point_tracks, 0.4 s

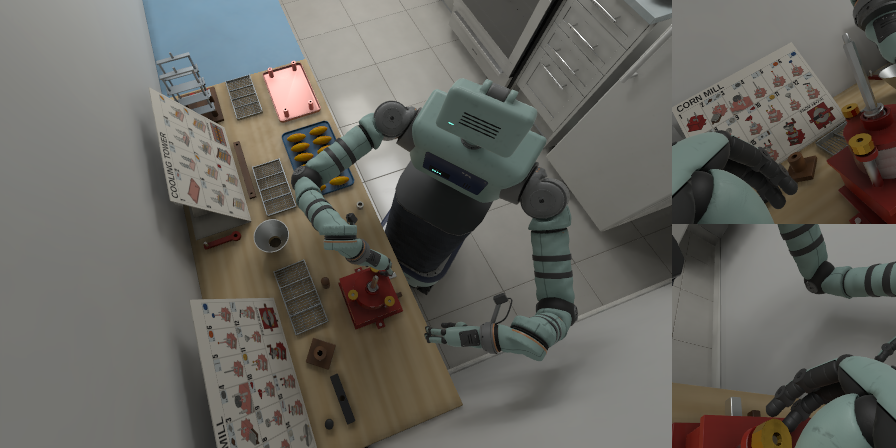R 110 119 929, 3 38 92, 93 33 -16, 33, tips 12 15 104, 22 60 105, 4 61 105. L 248 255 825, -29 10 95, 94 -17 31, 32, tips 13 -17 105, 18 -62 105, 3 -61 105. Base. Camera 1047, -3 -39 -92
0: (378.7, 253.1, 0.819)
1: (365.7, 262.8, 0.934)
2: (383.9, 269.5, 0.925)
3: (0.012, 0.015, 0.104)
4: (0.022, 0.060, 0.105)
5: (0.004, 0.061, 0.105)
10: (469.1, 337.9, 0.711)
11: (445.0, 324.4, 0.833)
12: (427.1, 330.0, 0.817)
13: (0.013, -0.017, 0.105)
14: (0.018, -0.062, 0.105)
15: (0.003, -0.061, 0.105)
base: (0.000, 0.000, 0.000)

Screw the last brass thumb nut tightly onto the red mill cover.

0: (379.4, 253.4, 0.817)
1: (365.7, 267.2, 0.928)
2: (385.0, 265.5, 0.928)
3: (0.013, 0.016, 0.104)
4: (0.018, 0.062, 0.105)
5: (0.004, 0.062, 0.105)
10: (469.5, 338.0, 0.711)
11: (445.3, 324.4, 0.833)
12: (427.5, 330.1, 0.817)
